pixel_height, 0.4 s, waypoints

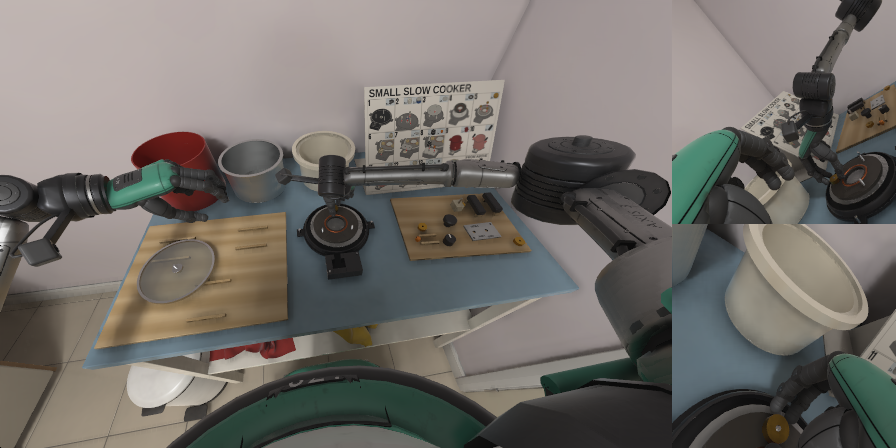R -2 462 424, 1 100 0, 15 0 99, 24, tips 13 28 123, 24 68 125, 5 67 125, -10 43 56, -22 42 50. L -236 316 291, 51 81 28, -72 58 -38, 46, tips 15 -16 125, 24 -77 125, 6 -77 125, -10 -40 66, -21 -39 60. Base. Head -9 48. Camera 513, 1 79 62, 100 -1 0

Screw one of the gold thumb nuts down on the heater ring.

R333206050499406501499t500500500i500500500m500499500r500499500l500500500 L210205197t500500500i500501500m500501500r500500500l500500500 B500500500
